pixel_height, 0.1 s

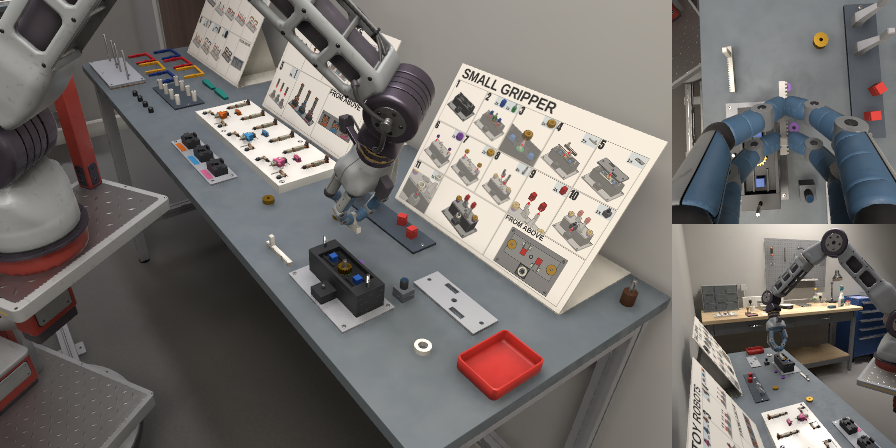R 21 492 769, -23 88 41, 85 -1 52, 0, tips 18 -3 146, 18 6 146, -18 8 146, -18 -9 146. Camera 619, 0 56 83, 100 0 0

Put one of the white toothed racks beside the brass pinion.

R341228121503497502501t500520488i500471482m500470481r500531481
